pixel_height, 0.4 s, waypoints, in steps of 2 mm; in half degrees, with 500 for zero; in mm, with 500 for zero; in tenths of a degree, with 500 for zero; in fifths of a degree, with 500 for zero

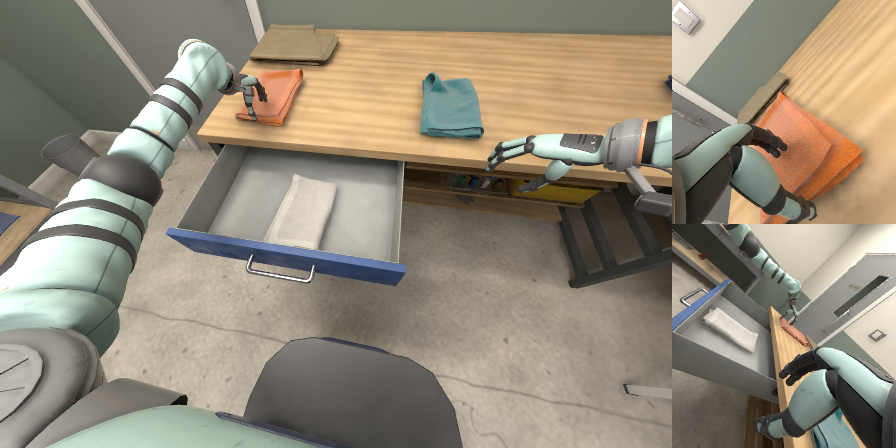R 290 324 267, -20 97 15, -76 -25 60, 52, tips 13 7 105, 18 71 105, 3 71 105. L -245 392 610, 2 100 10, -20 10 -98, 66, tips 12 0 104, 18 -79 105, 4 -79 105. Base. Head 12 46. Camera 1231, -5 87 48, 100 5 0

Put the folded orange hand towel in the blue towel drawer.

R507176453500500500501t500500500i500500500m500500500 L260111412500499500501t500499500i500500500m500501500 B500500500
